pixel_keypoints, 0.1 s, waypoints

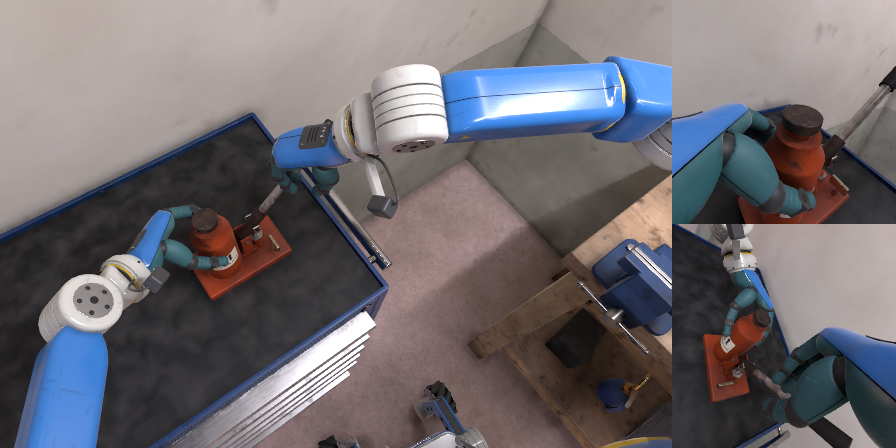R -45 -53 625, -6 37 93, -96 -26 4, 18, tips 15 28 124, 21 61 125, 4 60 125. L -190 23 700, 66 9 74, 35 84 -41, 54, tips 16 -8 125, 22 -76 125, 5 -78 125. Camera 748, 5 -45 -89

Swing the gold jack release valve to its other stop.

R477418576473483561455478552t500504500i500494500m500494500 L302513504382548509374498500t496468495i499518496m500510498
